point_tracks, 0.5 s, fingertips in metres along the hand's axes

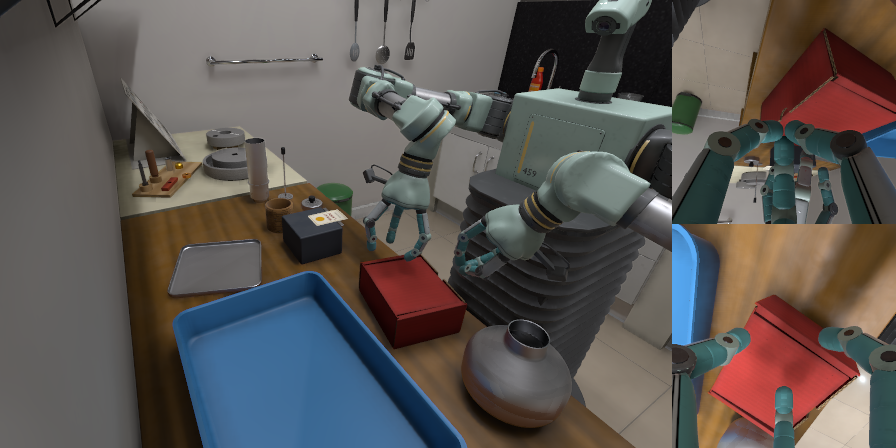R 109 41 719, -22 91 36, 91 6 41, 67, tips 0 -41 147, 36 21 147, -36 21 147. L 238 74 659, -43 56 71, -26 68 -69, 3, tips 0 10 147, 8 -5 147, -8 -5 147. Base. Camera 503, 2 -87 -50
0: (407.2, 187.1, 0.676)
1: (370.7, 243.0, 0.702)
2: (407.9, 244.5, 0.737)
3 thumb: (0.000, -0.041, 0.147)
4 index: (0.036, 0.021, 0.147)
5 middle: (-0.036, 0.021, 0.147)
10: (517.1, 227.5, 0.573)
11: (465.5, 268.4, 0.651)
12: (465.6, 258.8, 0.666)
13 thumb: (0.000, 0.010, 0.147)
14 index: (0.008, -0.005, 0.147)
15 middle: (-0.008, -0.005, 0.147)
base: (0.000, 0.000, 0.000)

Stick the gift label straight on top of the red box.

0: (384.9, 168.7, 0.776)
1: (355.9, 218.6, 0.781)
2: (368.2, 217.5, 0.837)
3 thumb: (0.000, -0.029, 0.146)
4 index: (0.026, 0.015, 0.147)
5 middle: (-0.026, 0.015, 0.147)
10: (470.4, 245.1, 0.509)
11: (432.9, 280.9, 0.606)
12: (440.8, 272.6, 0.617)
13 thumb: (0.000, 0.009, 0.147)
15 middle: (-0.008, -0.004, 0.147)
